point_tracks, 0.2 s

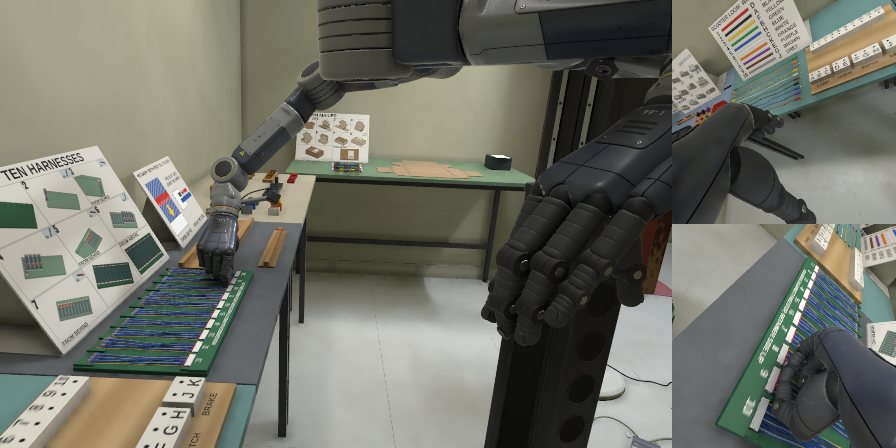R -231 123 977, -4 96 28, 0 28 -96, 0, tips 18 40 106, 20 51 108, 7 44 65, -10 41 59, -21 41 53. L 164 53 325, -4 96 28, 94 -5 33, 96, tips 15 12 123, 21 -106 124, 4 -106 125, -13 -107 122, -28 -104 102. Base. Camera 411, 4 -96 -28
0: (224.7, 226.9, 0.943)
1: (227.0, 279.2, 0.987)
2: (224.9, 283.0, 0.968)
3: (0.018, 0.040, 0.106)
4: (0.020, 0.051, 0.108)
5: (0.007, 0.044, 0.065)
6: (-0.010, 0.041, 0.059)
7: (-0.021, 0.041, 0.053)
10: (604.1, 125.0, 0.291)
11: (629.2, 290.3, 0.344)
12: (500.5, 308.2, 0.306)
13: (0.015, 0.012, 0.123)
14: (0.021, -0.106, 0.124)
15: (0.004, -0.106, 0.125)
16: (-0.013, -0.107, 0.122)
17: (-0.028, -0.104, 0.102)
base: (0.000, 0.000, 0.000)

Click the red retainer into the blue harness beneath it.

0: (221.2, 226.7, 0.943)
1: (223.7, 279.0, 0.986)
2: (221.4, 282.8, 0.967)
3: (0.018, 0.041, 0.105)
4: (0.020, 0.049, 0.106)
5: (0.007, 0.044, 0.067)
6: (-0.010, 0.042, 0.059)
7: (-0.021, 0.040, 0.054)
10: (602.0, 125.5, 0.290)
11: (627.6, 290.7, 0.343)
12: (498.5, 308.8, 0.306)
